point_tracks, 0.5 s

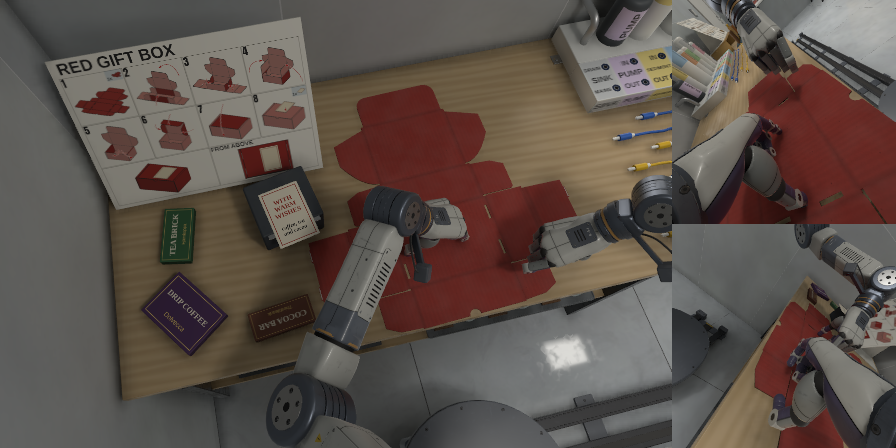R 387 79 934, -7 38 92, -96 21 -16, 29, tips 16 16 107, 16 77 108, 6 44 74, -10 40 66, -21 39 60. L 193 39 962, 0 37 93, -97 24 -10, 67, tips 16 10 123, 15 -102 125, 6 -43 74, -10 -40 66, -21 -39 60. Base. Camera 921, 0 -37 -93
0: (576.6, 243.2, 0.823)
1: (555.2, 262.7, 0.938)
2: (531.6, 268.7, 0.930)
3: (0.016, 0.016, 0.107)
4: (0.016, 0.077, 0.108)
5: (0.006, 0.044, 0.074)
6: (-0.010, 0.040, 0.066)
7: (-0.021, 0.039, 0.060)
10: (449.0, 220.0, 0.850)
11: (414.2, 249.0, 0.958)
12: (457.2, 237.7, 0.966)
13: (0.016, 0.010, 0.123)
14: (0.015, -0.102, 0.125)
15: (0.006, -0.043, 0.074)
16: (-0.010, -0.040, 0.066)
17: (-0.021, -0.039, 0.060)
base: (0.000, 0.000, 0.000)

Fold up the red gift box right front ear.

0: (567.6, 248.7, 0.846)
1: (547.8, 267.1, 0.961)
2: (524.7, 273.0, 0.953)
10: (446.4, 223.6, 0.865)
11: (415.6, 251.1, 0.973)
12: (450.7, 242.0, 0.980)
13: (0.015, 0.008, 0.123)
14: (0.016, -0.092, 0.127)
15: (0.007, -0.043, 0.074)
